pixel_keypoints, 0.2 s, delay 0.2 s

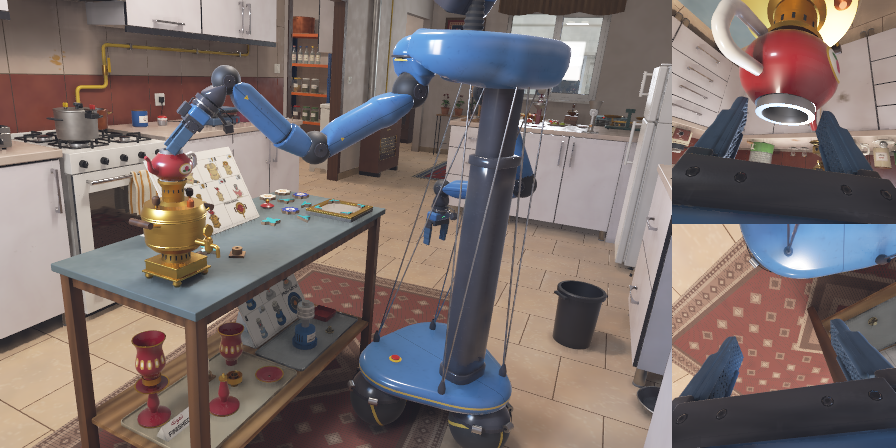R 417 64 2104, -8 94 34, -76 16 -63, 94. L -427 -202 1301, -63 78 -1, 36 29 -89, 74. Base. Camera 1330, 5 -95 -30

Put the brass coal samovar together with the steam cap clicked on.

R601481500605518500588525500 L371316507343371508341364508 B500500500
